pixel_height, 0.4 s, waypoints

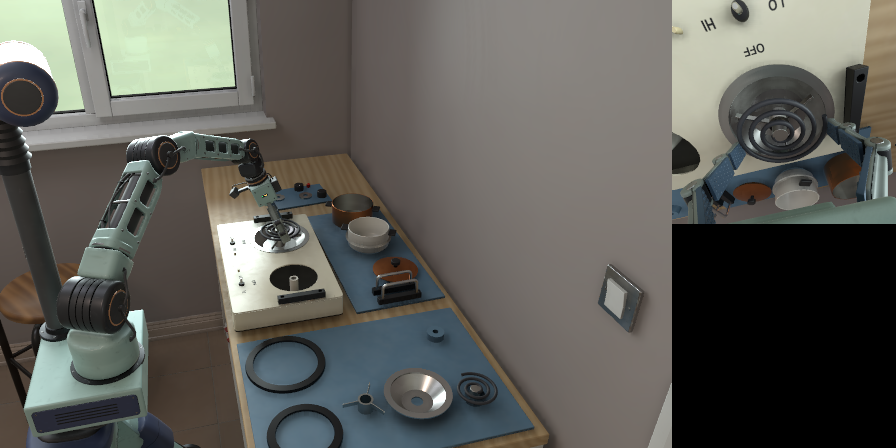R -167 912 1590, 33 94 9, -26 0 96, 128. Base. Camera 1009, 0 49 87, 100 0 0

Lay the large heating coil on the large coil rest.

R281232084500500500491 B500500500
